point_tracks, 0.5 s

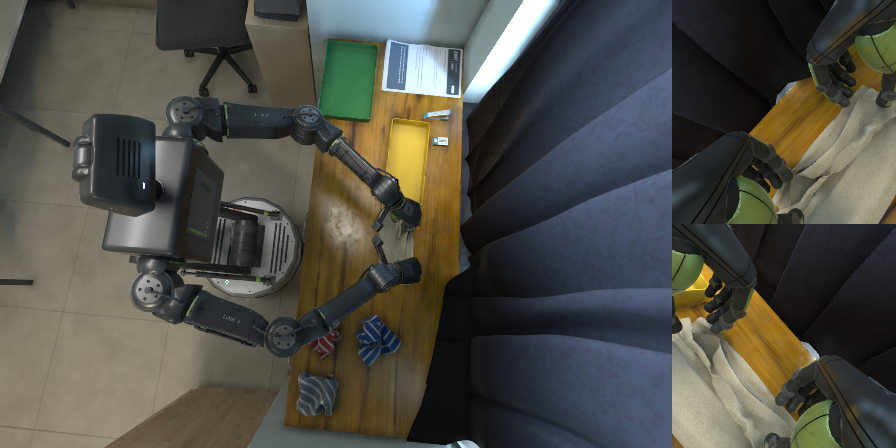R 218 140 1102, -1 17 99, 97 -23 5, 29, tips 15 24 125, 21 68 125, 4 69 125, -13 69 121, -28 71 109. L 222 -4 1128, -4 21 98, -93 -37 4, 29, tips 15 -25 124, 21 -69 126, 4 -69 126, -13 -69 122, -28 -71 109. Base. Camera 1922, 0 -20 -98
0: (409.7, 263.9, 0.983)
1: (393.9, 267.4, 1.100)
2: (408.4, 263.9, 1.103)
3: (0.015, 0.024, 0.125)
4: (0.021, 0.068, 0.125)
5: (0.004, 0.069, 0.125)
6: (-0.013, 0.069, 0.121)
7: (-0.028, 0.071, 0.109)
10: (410.0, 213.4, 1.011)
11: (394.0, 219.2, 1.129)
12: (407.7, 224.6, 1.127)
13: (0.015, -0.025, 0.124)
14: (0.021, -0.069, 0.126)
15: (0.004, -0.069, 0.126)
16: (-0.013, -0.069, 0.122)
17: (-0.028, -0.071, 0.109)
base: (0.000, 0.000, 0.000)

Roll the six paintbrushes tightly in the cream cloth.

0: (414.4, 267.2, 0.989)
1: (399.8, 269.6, 1.107)
2: (414.0, 266.1, 1.107)
3: (0.015, 0.025, 0.125)
4: (0.021, 0.069, 0.125)
10: (414.7, 215.5, 1.017)
11: (400.2, 221.8, 1.136)
12: (413.7, 227.0, 1.132)
14: (0.021, -0.069, 0.125)
15: (0.004, -0.068, 0.126)
